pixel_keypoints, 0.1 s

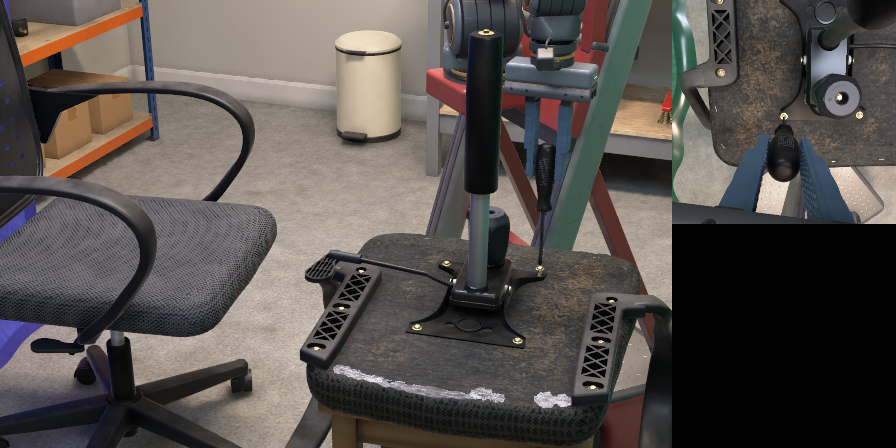R 321 -84 1715, 2 92 40, -90 -16 40, 33. Camera 1443, -2 -91 -41

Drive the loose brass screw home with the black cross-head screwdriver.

R712306500721419505693418496
